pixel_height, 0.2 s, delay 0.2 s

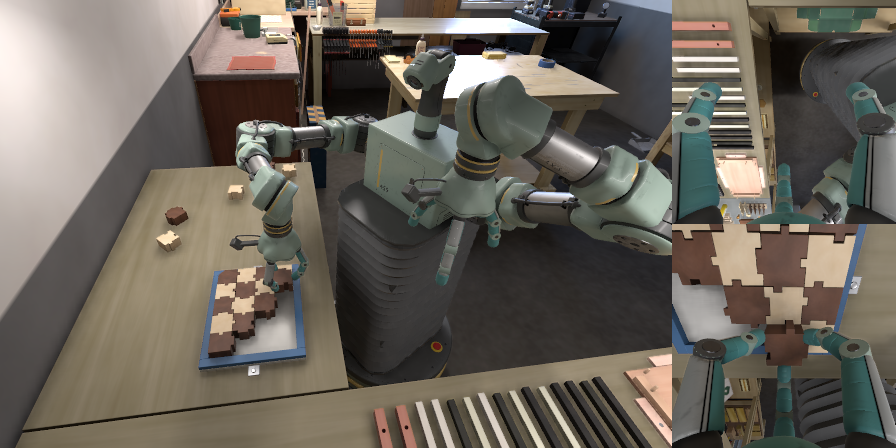R -113 632 553, -2 100 1, 36 0 93, 46, tips 0 -32 147, 28 16 147, -25 15 146. L 208 412 441, 0 100 0, -62 0 79, 142, tips 0 82 147, 71 -41 147, -71 -41 147. Base. Camera 703, 2 64 76, 100 -3 0

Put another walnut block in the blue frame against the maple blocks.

R281277066500500500485t500512496i485488493m512493496 L448243291500500500500 B500500500
